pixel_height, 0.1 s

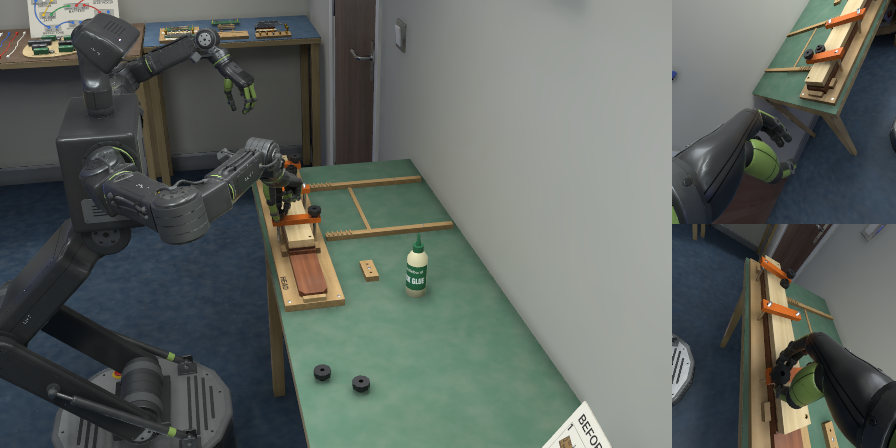R -139 815 1526, 0 100 -1, 33 1 94, 24, tips 11 27 123, 24 67 125, 6 66 124, -10 40 59, -21 40 54. L -295 764 2108, 0 100 0, -92 0 40, 26, tips 15 -26 124, 24 -67 126, 6 -67 126, -10 -40 66, -21 -39 59. Base. Camera 916, 0 48 87, 100 0 0

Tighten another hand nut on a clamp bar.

R277212101500540499486t508513497i498491498m500494498r500501499l500501499 L239107152500500500501t500500500m500499500r500500500l499500500 B500500500
